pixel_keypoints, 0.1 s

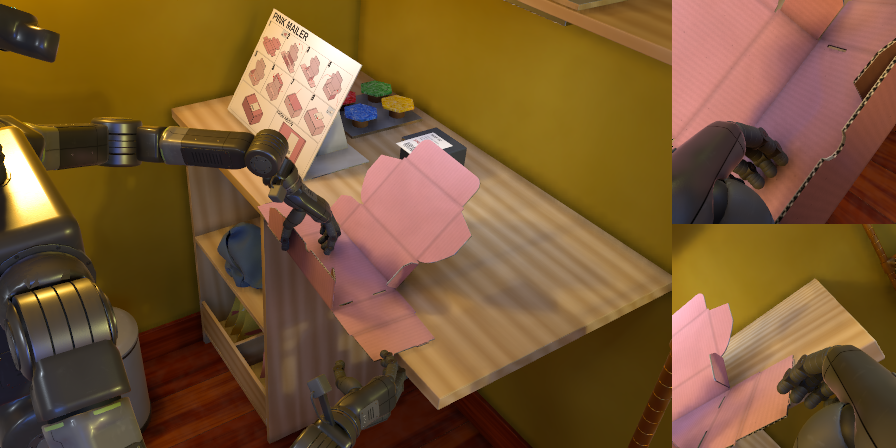R 46 233 1183, -13 -36 92, 99 -14 9, 60, tips 15 9 125, 21 84 126, 4 84 126, -12 85 122, -27 87 109. L -59 45 1435, -17 83 53, -98 -8 -19, 68, tips 15 -5 124, 21 -89 125, 4 -85 124, -12 -80 121, -28 -83 109. Base. Camera 1797, 4 -81 -58

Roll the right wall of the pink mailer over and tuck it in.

R539790525505730523548721522t500501500i500500500m500500500r500499500l500500499 L479468507448538505486545506t500498500i500505501m500500500r500499500 B500500500
